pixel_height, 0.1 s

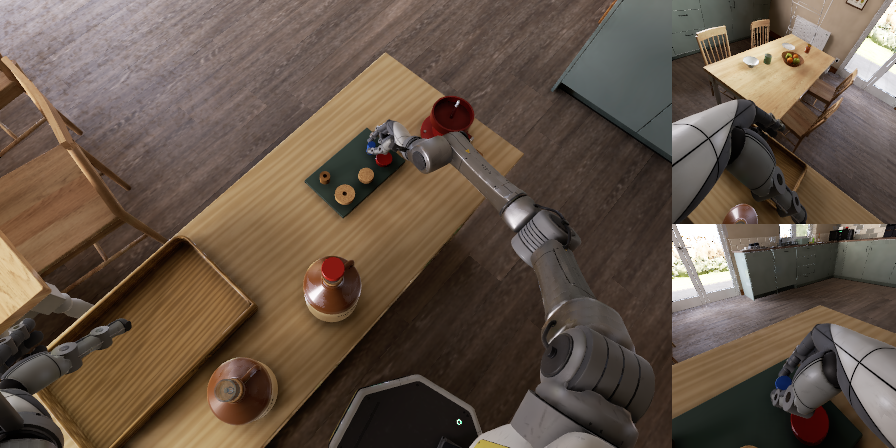R 123 1089 661, -61 79 5, 8 0 100, 7, tips 16 34 133, 17 67 135, 7 47 77, -11 43 68. L -288 502 64, 17 68 71, 95 -30 6, 104, tips 9 10 133, 25 -112 135, 7 -113 135, -11 -113 131. Camera 1135, 2 93 36, 100 -2 0

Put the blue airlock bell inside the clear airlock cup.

R370144047500500500493t500507498i501494498m500500497r500500497 L069328633500500500500
